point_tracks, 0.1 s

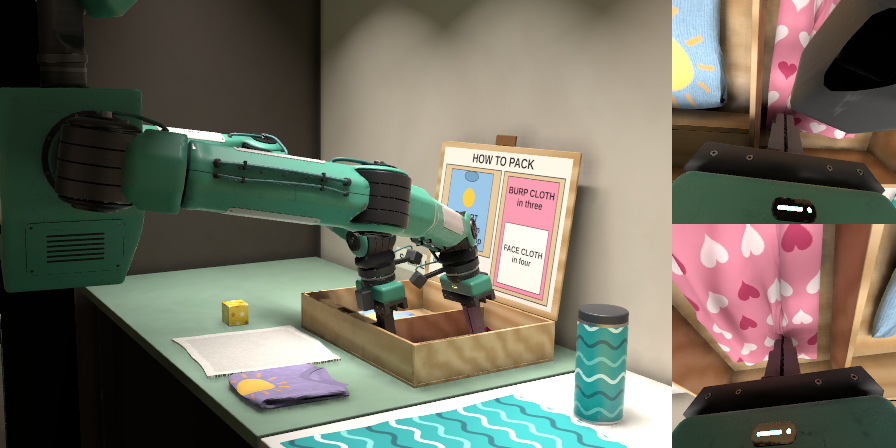R 274 212 1649, 26 95 20, -43 -7 90, 2. L 99 222 1592, 17 97 18, 42 9 -90, 2. Base. Camera 493, 0 -99 -15
0: (462.7, 275.0, 1.626)
1: (480.3, 334.2, 1.639)
2: (473.6, 332.1, 1.659)
10: (377.8, 280.6, 1.571)
11: (391.1, 343.6, 1.582)
12: (385.4, 341.0, 1.602)
base: (0.000, 0.000, 0.000)

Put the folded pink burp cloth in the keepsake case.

0: (463.1, 277.3, 1.625)
1: (479.7, 336.4, 1.641)
2: (473.2, 334.0, 1.661)
10: (378.5, 283.1, 1.568)
11: (391.2, 345.9, 1.582)
12: (385.5, 342.9, 1.602)
